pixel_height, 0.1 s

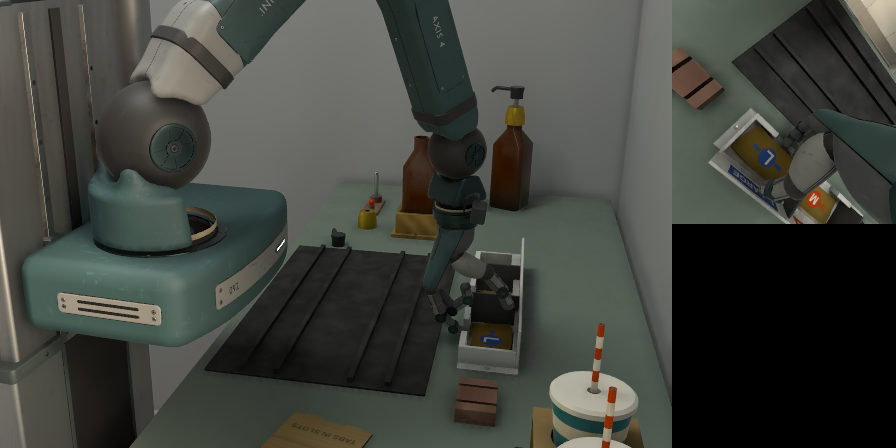R 202 487 1023, 64 76 -9, -74 64 18, 40, tips 15 9 124, 15 84 125, 7 43 74. Base. Camera 526, 0 33 95, 100 0 0

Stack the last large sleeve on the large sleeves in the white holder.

R480314039500499499499t500500500i500499500m500500499 B500500500
